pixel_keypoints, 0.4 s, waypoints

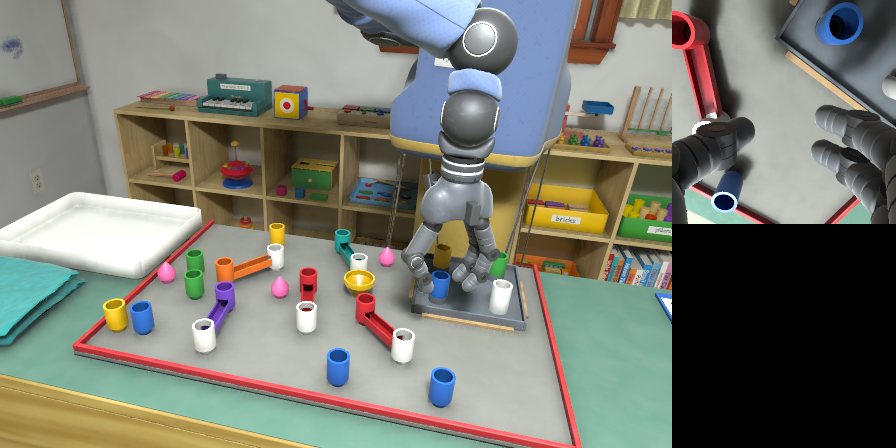R 177 89 780, -2 89 45, 95 -13 29, 46, tips 0 -35 176, 15 33 178, -15 34 178. Base. Camera 548, 3 -90 -44

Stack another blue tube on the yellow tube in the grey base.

R622576327589696332629677345t500500500i500500500m500500500 B500500500
